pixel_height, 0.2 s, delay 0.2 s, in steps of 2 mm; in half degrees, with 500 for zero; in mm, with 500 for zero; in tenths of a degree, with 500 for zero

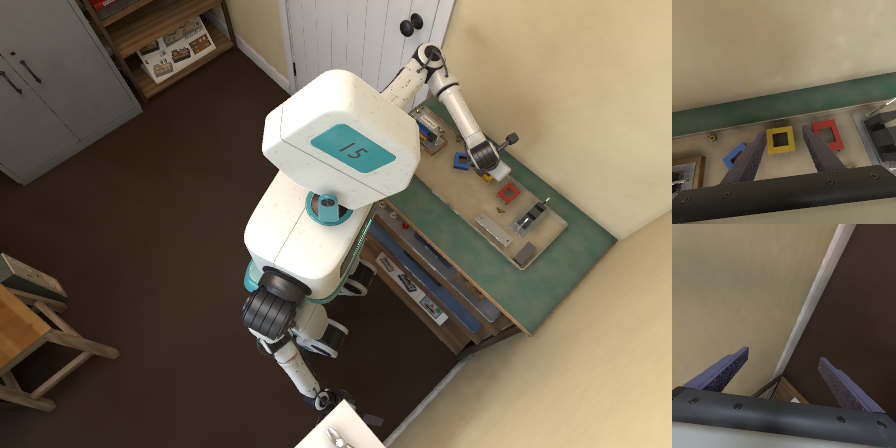R 103 1627 11, 62 77 -15, -65 61 44, 128. L 504 1180 721, 43 83 36, 64 0 -77, 67. Base. Camera 2038, 0 91 41, 100 0 0

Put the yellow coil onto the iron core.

R364411206500500500500 L490165428499500501500 B500500500
